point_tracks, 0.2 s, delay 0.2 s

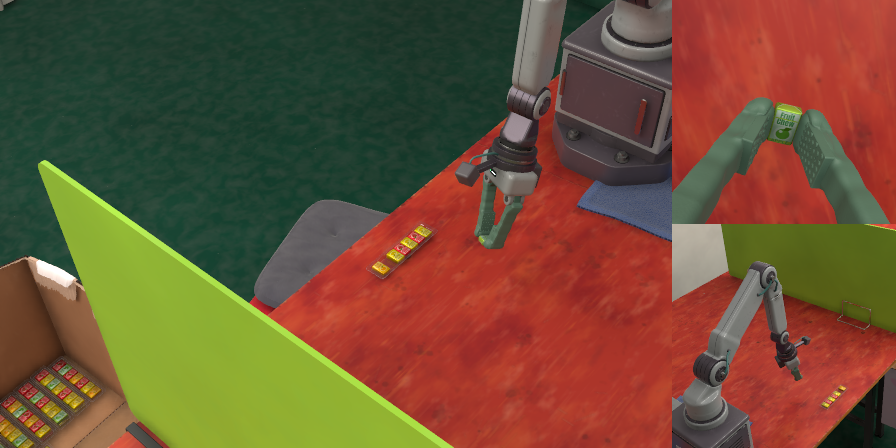R 229 15 1345, -16 85 50, -31 -52 80, 16. Camera 1041, -5 -72 -69
0: (509.8, 161.5, 1.286)
1: (494.8, 239.7, 1.331)
2: (484.0, 226.9, 1.359)

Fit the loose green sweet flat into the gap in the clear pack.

0: (482.4, 151.3, 1.287)
1: (458.0, 228.2, 1.330)
2: (458.1, 217.9, 1.359)
